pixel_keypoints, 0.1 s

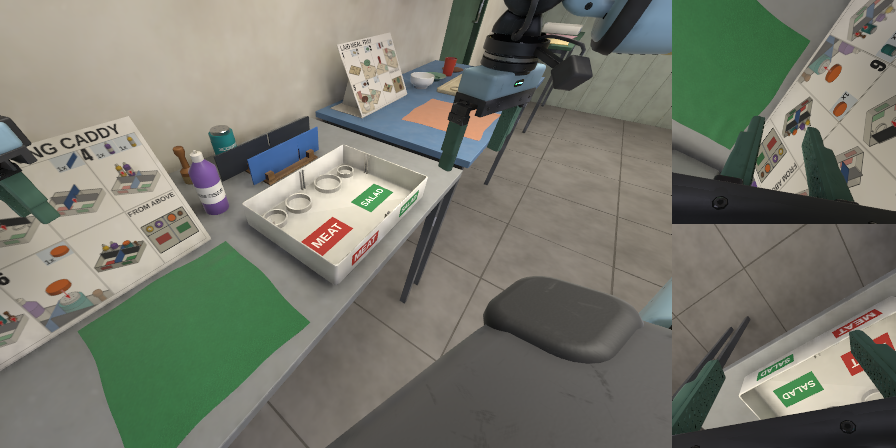R 221 -117 423, 0 72 69, -85 36 -38, 110. L -415 -20 360, 0 73 69, -95 -22 23, 35. Base. Head -31 44. Camera 1293, 0 -73 -69

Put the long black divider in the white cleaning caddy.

R668265504660376503607407503 L126349503 B538469475
